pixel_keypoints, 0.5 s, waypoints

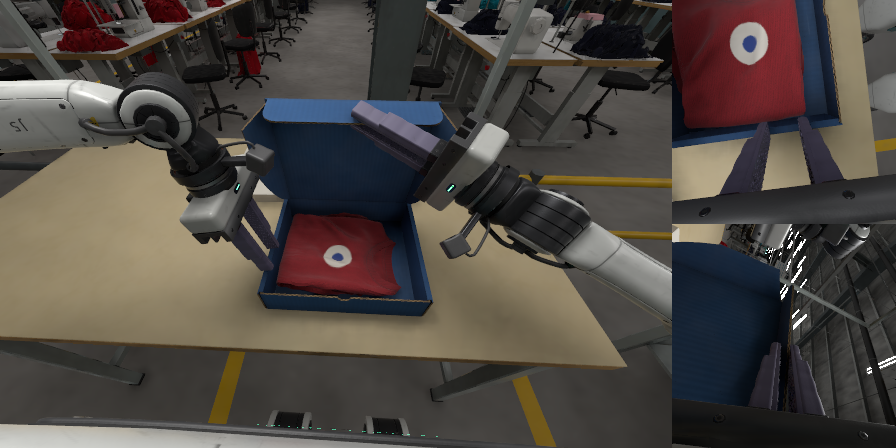R 37 -149 333, -79 -57 21, -1 -33 -94, 10. L -124 53 432, 21 65 73, -5 75 -66, 36. Base. Head 3 49. Camera 1258, 0 -66 -75

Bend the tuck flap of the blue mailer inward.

R596412540524352512525335524 L397474504427565499436523507 B500500500 E501500
